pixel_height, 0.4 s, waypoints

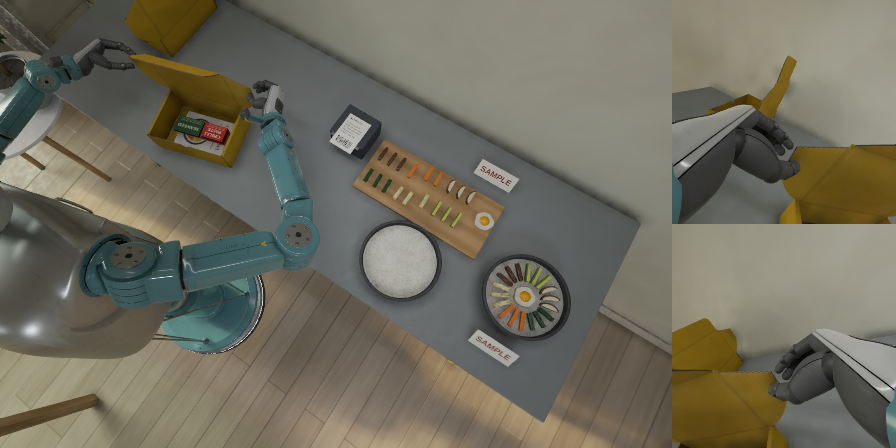R -268 869 620, -73 42 54, 59 0 81, 16, tips 15 32 125, 21 63 125, 4 63 125. L -640 869 741, 90 43 -1, -1 0 -100, 19, tips 15 -30 124, 21 -63 126, 4 -64 125. Base. Camera 1066, -4 96 26, 100 5 0

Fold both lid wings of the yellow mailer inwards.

R253092197500499500484t500510500i500492500m500492500 L129059197501499500487t500494500i500508499m500507500 B500500500
